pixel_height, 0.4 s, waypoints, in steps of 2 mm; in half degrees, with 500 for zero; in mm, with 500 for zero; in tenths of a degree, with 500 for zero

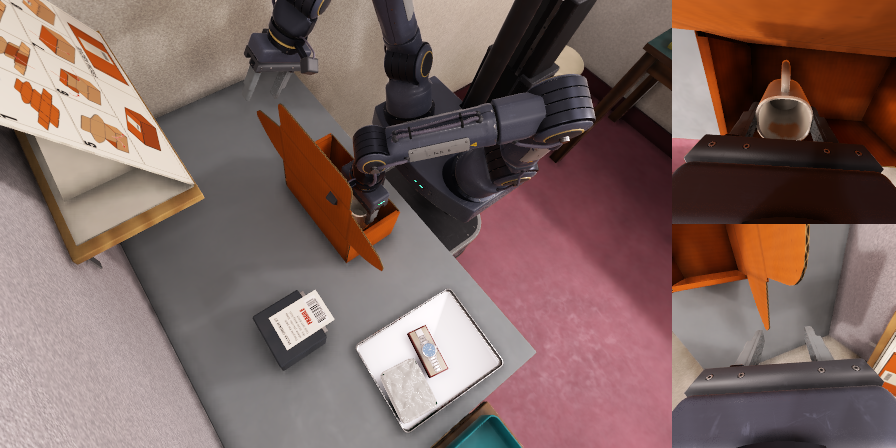R -121 595 584, -42 90 -13, -74 -42 -53, 58. L 96 796 432, 0 100 0, -59 0 81, 67. Base. Camera 1685, 5 90 44, 100 -5 0

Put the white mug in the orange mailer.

R261091545 L357210436500499500512 B500500500
